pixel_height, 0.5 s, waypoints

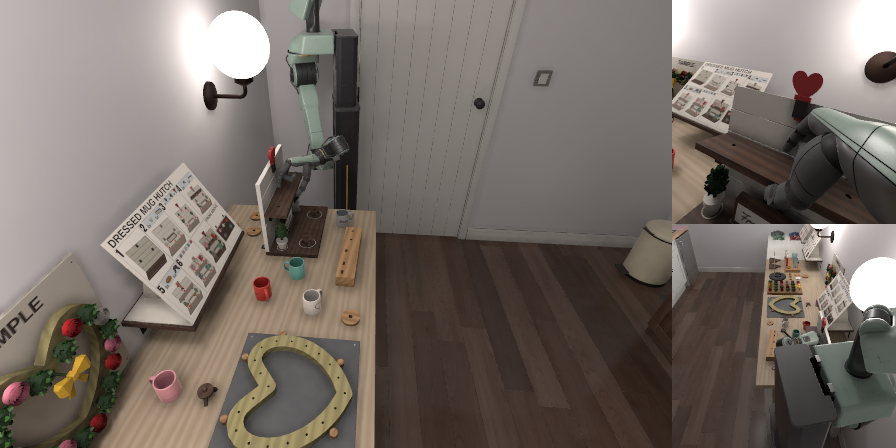R -187 693 1217, -40 78 -49, -88 -47 -3, 40, tips 20 15 149, 19 96 150, 8 52 90, -13 49 80. Base. Camera 896, 0 58 81, 100 1 0

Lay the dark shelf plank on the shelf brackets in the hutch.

R292181230499497504497t500503500i500500500m500500500r500500500
